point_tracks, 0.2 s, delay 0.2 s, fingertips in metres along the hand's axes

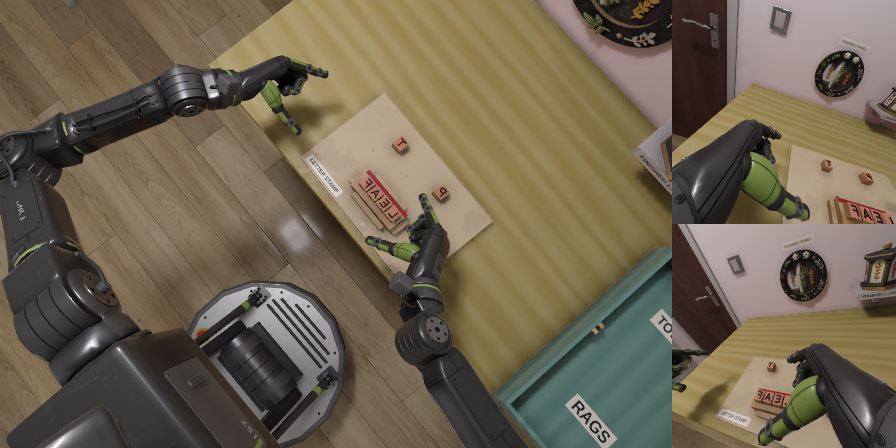R 107 -7 842, -48 -51 71, 78 -62 8, 72, tips 15 -13 123, 15 106 123, 6 44 74, -10 40 66, -21 40 59. L -48 -224 887, 72 41 56, -41 90 -12, 72, tips 15 12 123, 15 -106 124, 7 -44 74, -10 -40 66, -22 -39 59. Base. Camera 988, 0 -14 -99
0: (441.5, 257.5, 0.757)
1: (376.4, 235.6, 0.839)
2: (417.4, 202.1, 0.846)
3 thumb: (0.015, -0.013, 0.123)
4 index: (0.015, 0.106, 0.123)
5 middle: (0.006, 0.044, 0.074)
6 ring: (-0.010, 0.040, 0.066)
7 little: (-0.021, 0.040, 0.059)
10: (254.6, 60.8, 0.820)
11: (297.9, 122.0, 0.881)
12: (319.0, 78.0, 0.893)
13 thumb: (0.015, 0.012, 0.123)
14 index: (0.015, -0.106, 0.124)
15 middle: (0.007, -0.044, 0.074)
16 ring: (-0.010, -0.040, 0.066)
17 little: (-0.022, -0.039, 0.059)
base: (0.000, 0.000, 0.000)

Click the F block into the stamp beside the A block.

done
